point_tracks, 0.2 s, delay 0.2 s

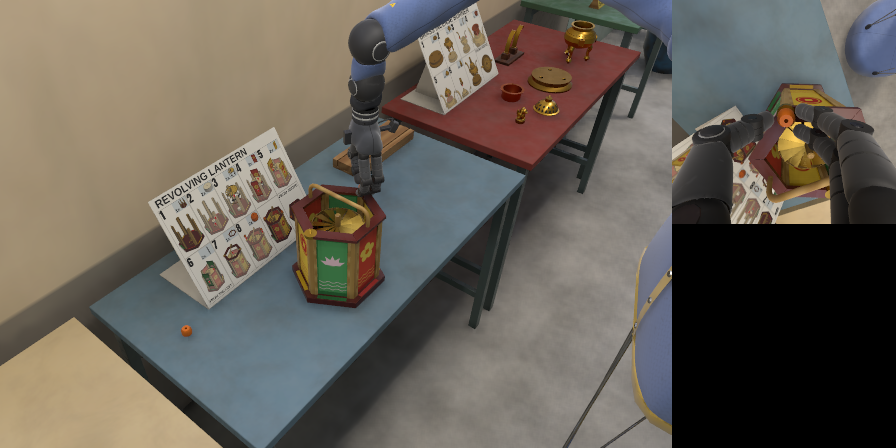R 65 -101 1398, 0 76 65, 33 62 -72, 27, tips 0 -25 177, 15 24 178, -15 24 178. Base. Camera 1078, 0 -76 -65
0: (363.2, 139.5, 1.320)
1: (358.1, 176.2, 1.415)
2: (365.0, 186.9, 1.381)
3: (0.000, -0.025, 0.177)
4: (0.015, 0.024, 0.178)
5: (-0.015, 0.024, 0.178)
base: (0.000, 0.000, 0.000)

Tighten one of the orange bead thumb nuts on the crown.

0: (362.6, 140.0, 1.318)
1: (352.1, 179.6, 1.403)
2: (369.7, 184.6, 1.388)
3: (0.000, -0.024, 0.177)
